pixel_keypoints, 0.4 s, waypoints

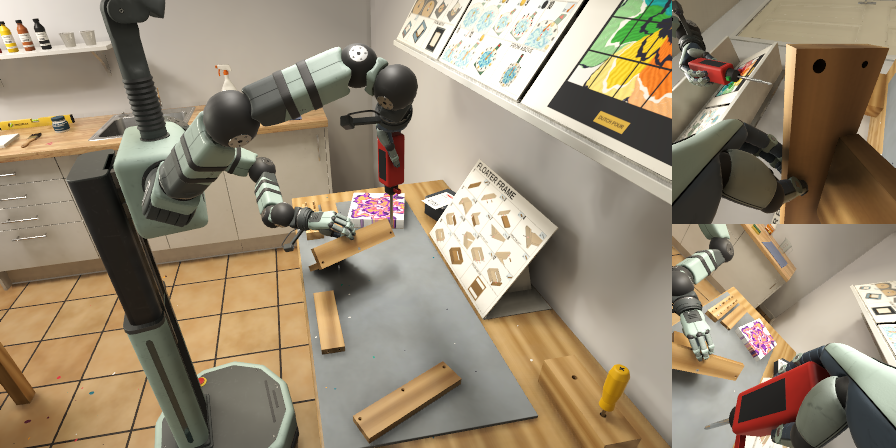R 103 -133 854, 10 81 58, 3 -58 81, 32, tips -6 17 100, 19 57 105, 6 65 106, -12 61 102. L 35 34 1131, 86 47 21, -40 34 85, 12, tips 12 -26 104, 18 -49 106, 4 -51 105, -10 -43 100. Base. Camera 816, -7 -85 -53

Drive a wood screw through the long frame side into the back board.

R547315499550407507548395493t520548477i498473487m498479493r503493499 L481499482516529493520526502t507462478i498526486m500511494r500500500 B500500500
